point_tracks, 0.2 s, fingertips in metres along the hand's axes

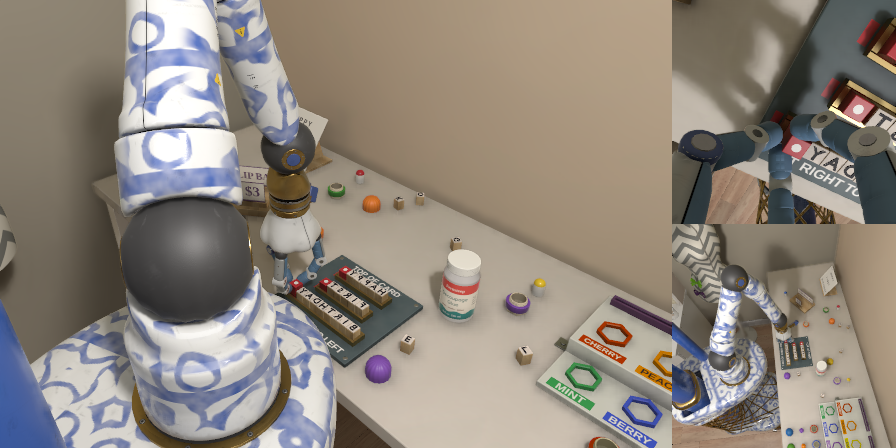R -72 92 916, -3 79 62, 67 47 -57, 10, tips 0 -10 145, 15 5 145, -13 4 146. Base. Camera 1361, 0 -83 -56
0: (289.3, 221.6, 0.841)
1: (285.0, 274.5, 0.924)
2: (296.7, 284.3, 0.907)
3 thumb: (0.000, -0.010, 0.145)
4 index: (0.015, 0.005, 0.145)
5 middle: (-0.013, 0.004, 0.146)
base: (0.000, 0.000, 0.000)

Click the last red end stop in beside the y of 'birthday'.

0: (289.4, 221.9, 0.842)
1: (284.3, 274.1, 0.926)
2: (297.4, 285.2, 0.906)
3 thumb: (0.000, -0.018, 0.146)
4 index: (0.015, 0.008, 0.146)
5 middle: (-0.015, 0.008, 0.146)
